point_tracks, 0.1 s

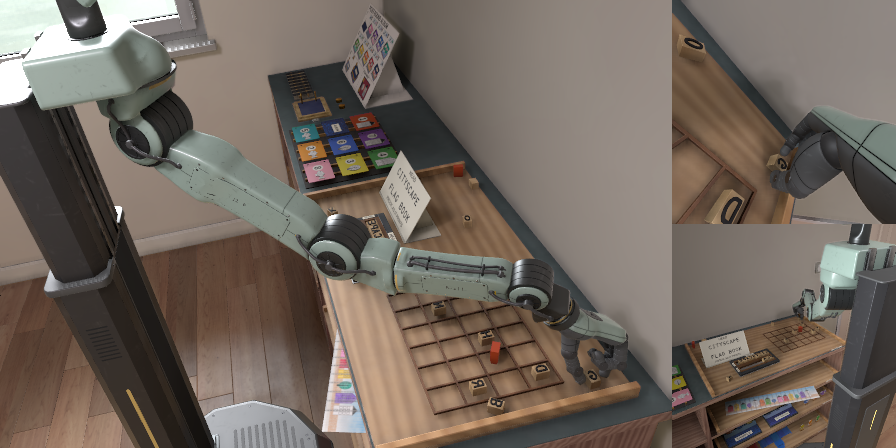R 483 280 1102, 17 92 35, 97 -22 11, 15, tips 20 33 148, 20 81 150, 8 53 89, -14 48 79. Base. Camera 1802, -12 -80 -58
0: (590.5, 316.7, 1.060)
1: (582.7, 373.9, 1.100)
2: (599.7, 369.4, 1.104)
3: (0.020, 0.033, 0.148)
4: (0.020, 0.081, 0.150)
5: (0.008, 0.053, 0.089)
6: (-0.014, 0.048, 0.079)
base: (0.000, 0.000, 0.000)

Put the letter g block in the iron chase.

0: (590.6, 316.7, 1.059)
1: (583.9, 373.7, 1.100)
2: (598.8, 369.7, 1.104)
3: (0.019, 0.036, 0.148)
4: (0.020, 0.077, 0.150)
6: (-0.014, 0.049, 0.079)
